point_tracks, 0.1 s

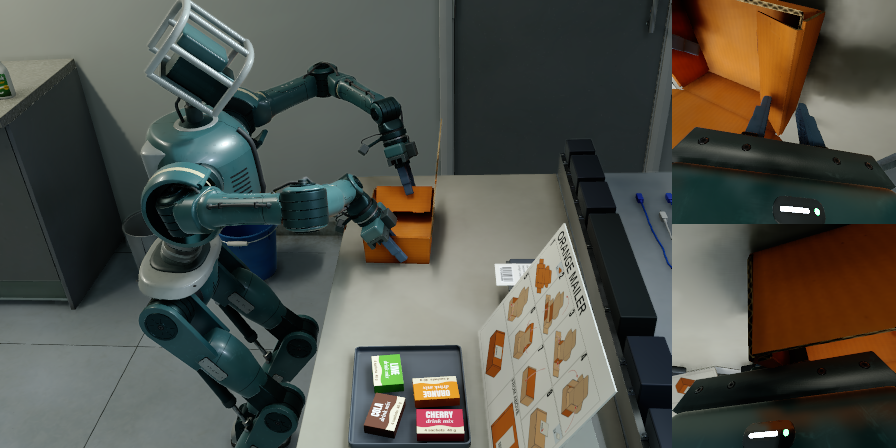R 154 70 1703, 63 70 34, 15 -54 83, 13. L 191 -91 1862, 31 94 12, 28 -21 94, 35. Base. Camera 1001, -9 -84 -53
0: (369.3, 216.9, 1.662)
1: (400.1, 256.8, 1.689)
2: (401.2, 248.6, 1.717)
10: (395.1, 143.0, 1.848)
11: (411.2, 186.0, 1.888)
12: (407.3, 189.4, 1.836)
base: (0.000, 0.000, 0.000)

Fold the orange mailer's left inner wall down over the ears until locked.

0: (370.6, 221.4, 1.667)
1: (401.8, 260.9, 1.692)
2: (402.9, 252.8, 1.720)
10: (390.5, 151.2, 1.845)
11: (411.3, 189.9, 1.895)
12: (407.9, 196.3, 1.845)
